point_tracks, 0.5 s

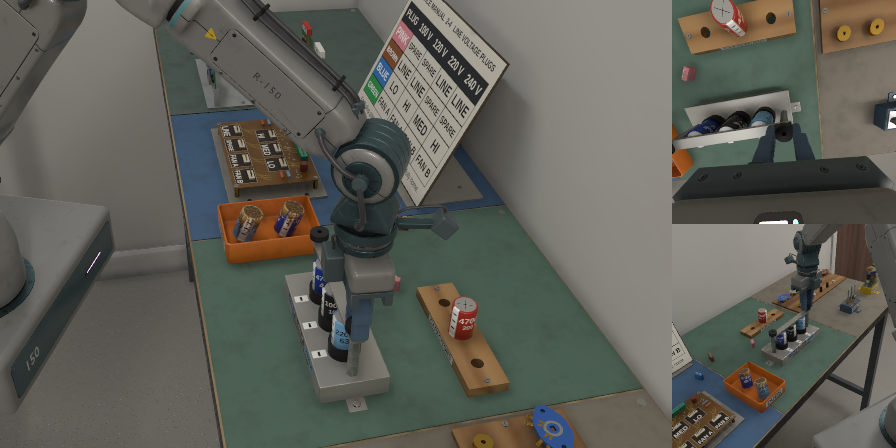R 25 116 901, -5 80 59, 17 59 -79, 23. Base. Camera 1592, 4 -81 -59
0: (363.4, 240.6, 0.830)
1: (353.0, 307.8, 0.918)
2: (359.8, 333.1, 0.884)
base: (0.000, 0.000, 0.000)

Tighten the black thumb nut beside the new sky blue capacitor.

0: (362.3, 240.8, 0.829)
1: (348.3, 305.3, 0.921)
2: (362.6, 336.3, 0.880)
